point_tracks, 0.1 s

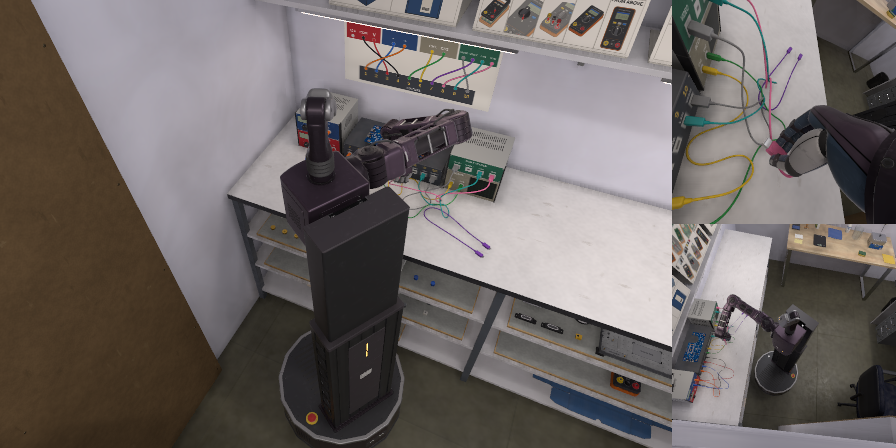R 239 -177 1711, -7 36 93, 53 80 -28, 10, tips 13 28 105, 17 51 105, 4 50 105, -10 46 102, -23 47 92. Base. Camera 2125, -3 -65 -76
0: (407.1, 158.6, 1.599)
1: (397.9, 171.4, 1.715)
2: (402.6, 177.9, 1.706)
3: (0.013, 0.028, 0.105)
4: (0.017, 0.051, 0.105)
5: (0.004, 0.050, 0.105)
6: (-0.010, 0.046, 0.102)
7: (-0.023, 0.047, 0.092)
base: (0.000, 0.000, 0.000)

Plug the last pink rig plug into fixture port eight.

0: (409.3, 157.6, 1.638)
1: (400.2, 176.6, 1.743)
2: (404.6, 179.5, 1.738)
3: (0.015, 0.050, 0.096)
4: (0.017, 0.039, 0.100)
5: (0.004, 0.041, 0.101)
